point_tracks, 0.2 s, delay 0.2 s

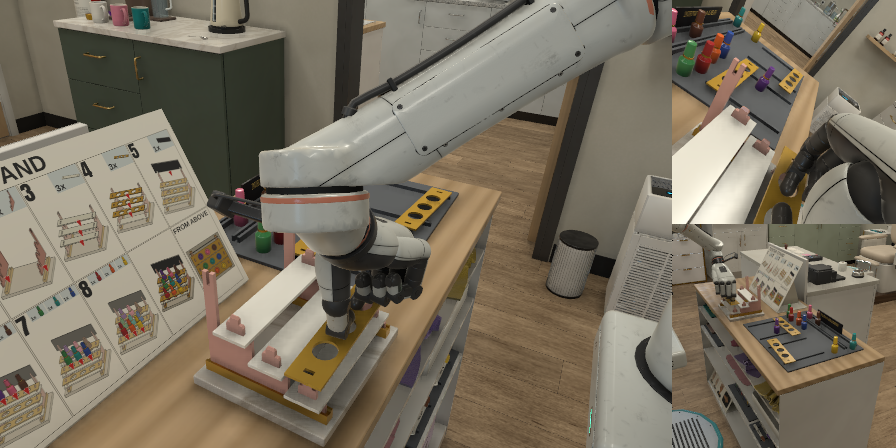R 23 121 667, -1 85 53, 47 -47 75, 0, tips 25 50 155, 26 82 157, 9 62 99, -14 58 88, -30 57 79. Base. Camera 509, 4 -87 -49
0: (356.7, 239.6, 0.603)
1: (349.6, 322.2, 0.659)
2: (356.8, 312.6, 0.675)
3: (0.025, 0.050, 0.155)
4: (0.026, 0.082, 0.157)
5: (0.009, 0.062, 0.099)
6: (-0.014, 0.058, 0.088)
7: (-0.030, 0.057, 0.079)
base: (0.000, 0.000, 0.000)

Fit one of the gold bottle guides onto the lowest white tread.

0: (357.8, 243.7, 0.613)
1: (349.5, 327.4, 0.665)
2: (356.4, 318.5, 0.680)
3: (0.025, 0.054, 0.153)
4: (0.027, 0.078, 0.155)
